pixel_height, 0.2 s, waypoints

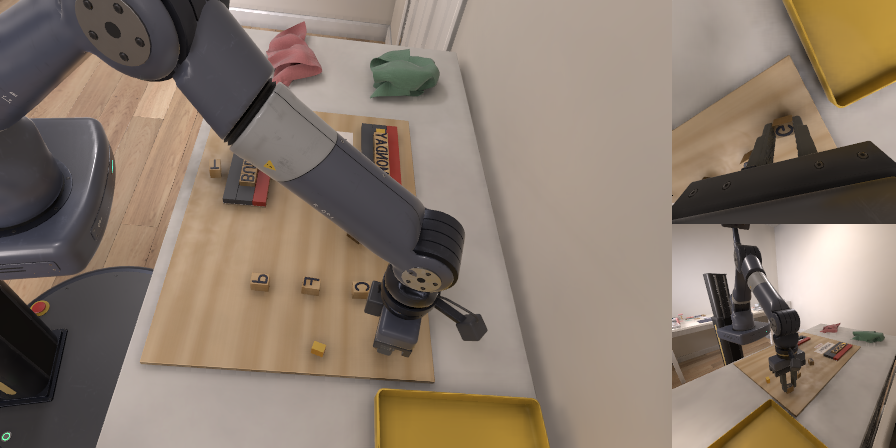R 138 605 266, 1 100 1, -27 1 -96, 27. Camera 647, 8 79 61, 99 -10 0

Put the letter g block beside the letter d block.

R387325064500496500492
